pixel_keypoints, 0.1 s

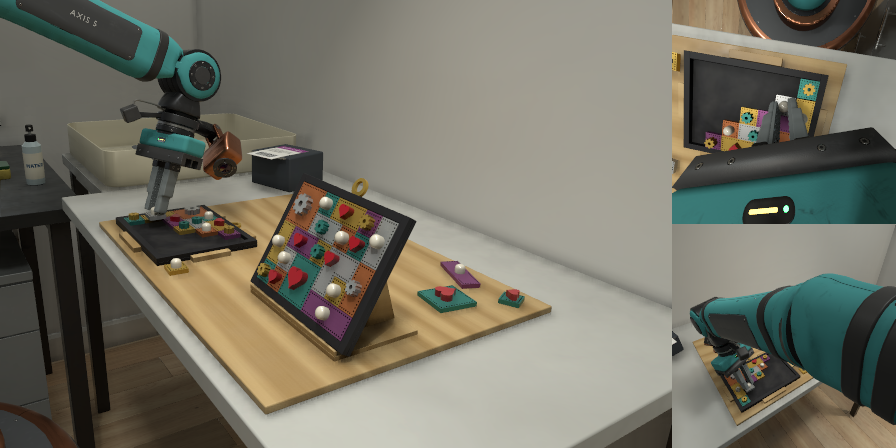R -301 -32 1019, -24 97 0, -83 -21 52, 12. Camera 354, 3 -95 -32

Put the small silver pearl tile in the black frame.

R338371501325476504317473497
